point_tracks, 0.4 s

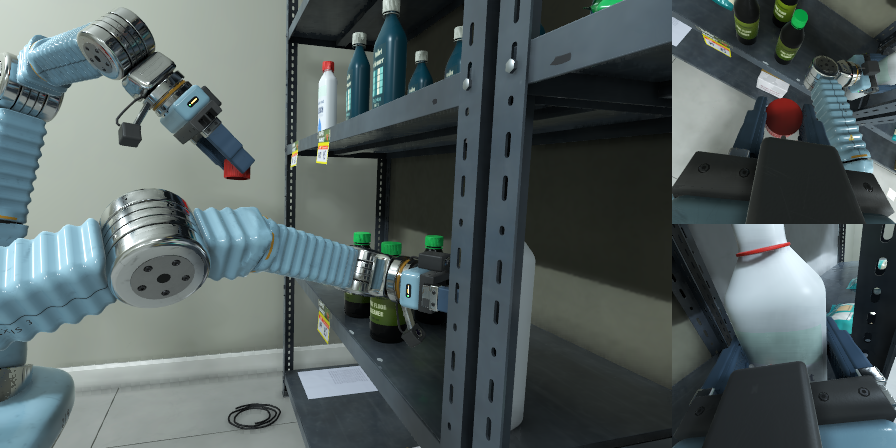R 209 95 519, 77 9 -63, -64 6 -77, 83. L -154 -94 654, 63 67 40, 55 -2 -83, 38. Camera 307, 2 -99 -11
0: (417.0, 281.9, 0.595)
1: (516.2, 291.7, 0.559)
2: (488.5, 308.6, 0.480)
10: (176.4, 102.9, 0.606)
11: (243.4, 160.2, 0.630)
12: (230.0, 165.5, 0.678)

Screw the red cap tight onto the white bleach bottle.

0: (361.0, 261.9, 0.606)
1: (452.2, 266.1, 0.592)
2: (435.2, 279.3, 0.510)
10: (175.7, 102.4, 0.606)
11: (238.2, 161.6, 0.645)
12: (233.6, 163.4, 0.662)
